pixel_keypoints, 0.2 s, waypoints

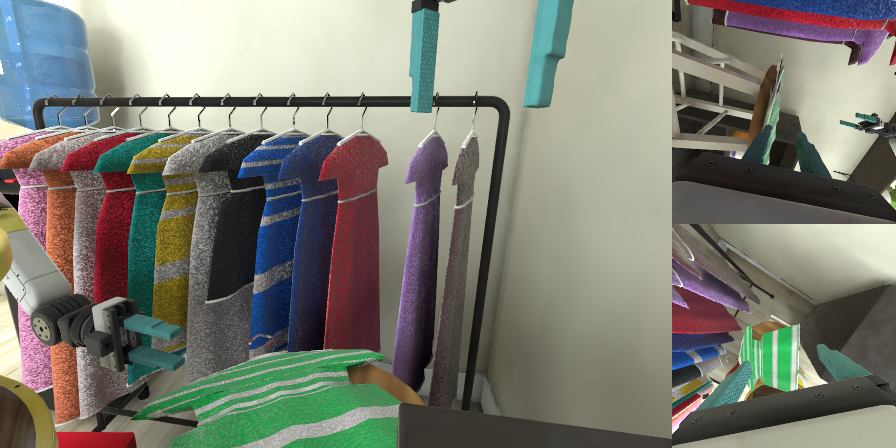R 128 -120 325, -1 97 26, 58 22 -79, 110. L -259 196 545, 93 8 -35, 0 -98 -21, 42. Camera 999, 1 -97 -26

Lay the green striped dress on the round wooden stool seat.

R650113499581316500706301500 L278641493329625488334694495
